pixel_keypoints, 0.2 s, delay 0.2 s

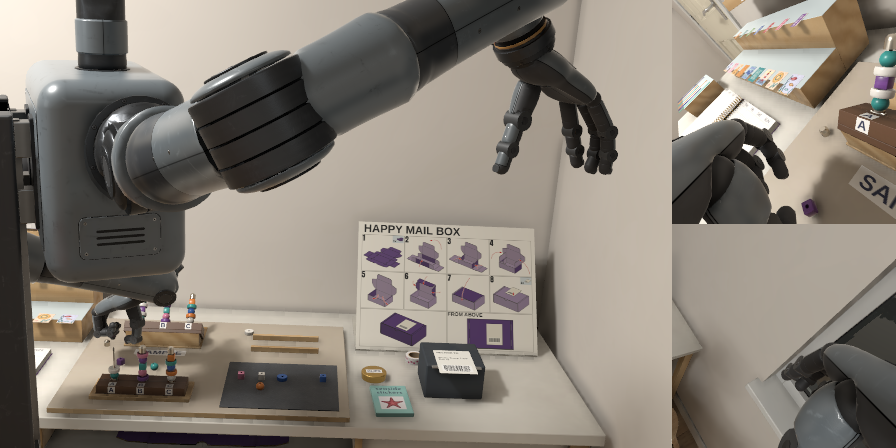R 243 -73 910, -5 96 28, 91 -7 40, 96, tips 17 -13 122, 29 106 123, 6 107 125, -18 107 121. L -451 245 1626, -3 96 28, 96 11 -27, 14, tips 17 -25 107, 26 -67 109, 6 -44 75, -13 -40 67. Base. Camera 782, 5 -96 -28

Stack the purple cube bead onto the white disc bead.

R720248500t500500500 L282616505291696506279693504t500500500i500500500m500500500r500500499 B500500500
